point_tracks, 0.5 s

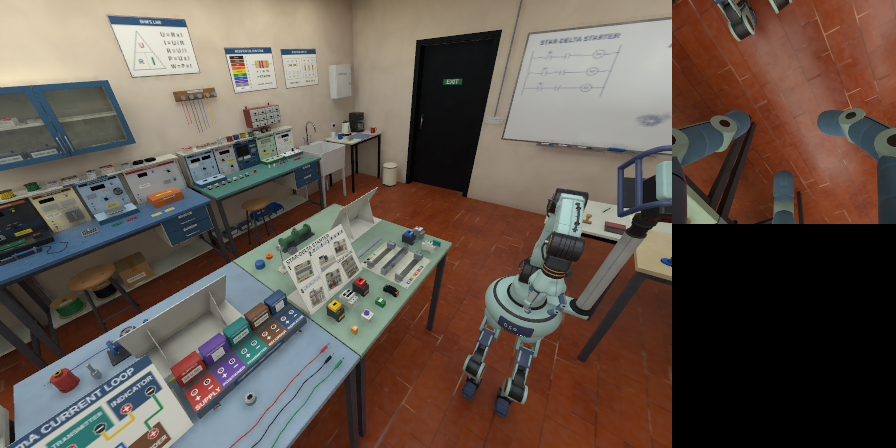R 689 281 898, 7 85 52, -14 52 -84, 60, tips 0 -38 146, 33 19 146, -33 19 147. Base. Camera 1894, -7 -85 -52
0: (548.0, 278.9, 0.837)
1: (530.2, 296.1, 0.932)
2: (541.9, 314.4, 0.865)
3: (0.000, -0.038, 0.146)
4: (0.033, 0.019, 0.146)
5: (-0.033, 0.019, 0.147)
base: (0.000, 0.000, 0.000)

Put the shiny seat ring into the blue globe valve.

0: (548.2, 279.4, 0.835)
1: (530.4, 296.5, 0.931)
2: (542.1, 314.9, 0.864)
base: (0.052, 0.019, -0.063)
